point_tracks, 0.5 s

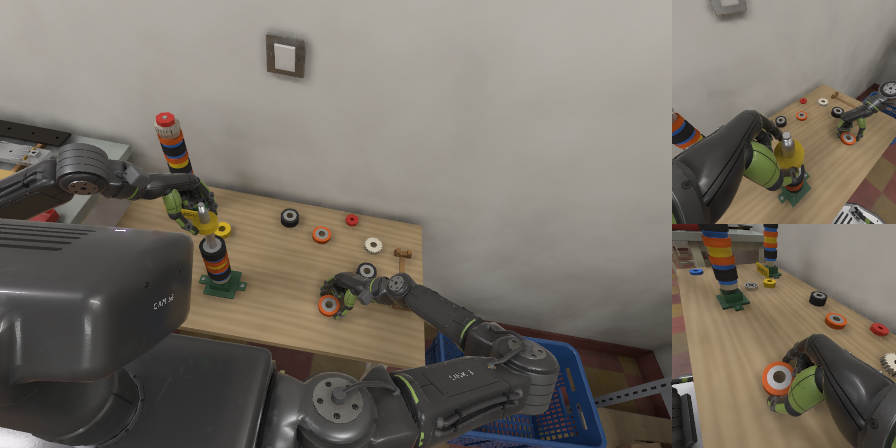R -15 210 916, -54 69 48, -51 -72 46, 37, tips 15 11 125, 15 82 126, 6 43 74, -10 40 65, -21 39 59. L -271 -10 710, 32 74 59, -46 67 -58, 26, tips 15 -18 124, 15 -73 126, 7 -45 63, -10 -42 56, -22 -42 51. Base. Camera 868, 13 -60 -79
0: (355.1, 274.3, 0.858)
1: (334.8, 311.4, 0.903)
2: (324.0, 293.6, 0.929)
3: (0.015, 0.011, 0.125)
4: (0.015, 0.082, 0.126)
5: (0.006, 0.043, 0.074)
6: (-0.010, 0.040, 0.065)
7: (-0.021, 0.039, 0.059)
10: (166.8, 169.5, 0.639)
11: (194.8, 225.7, 0.696)
12: (210.2, 210.9, 0.723)
13: (0.015, -0.018, 0.124)
14: (0.015, -0.073, 0.126)
15: (0.007, -0.045, 0.063)
16: (-0.010, -0.042, 0.056)
17: (-0.022, -0.042, 0.051)
base: (0.000, 0.000, 0.000)

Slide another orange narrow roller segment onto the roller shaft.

0: (355.1, 274.1, 0.858)
1: (333.1, 308.4, 0.907)
2: (325.7, 296.2, 0.925)
3: (0.015, 0.019, 0.124)
4: (0.015, 0.073, 0.125)
5: (0.006, 0.043, 0.072)
10: (177.9, 193.3, 0.697)
11: (203.2, 242.1, 0.757)
12: (213.4, 233.1, 0.774)
13: (0.015, -0.033, 0.122)
14: (0.017, -0.058, 0.122)
16: (-0.011, -0.042, 0.056)
17: (-0.021, -0.041, 0.052)
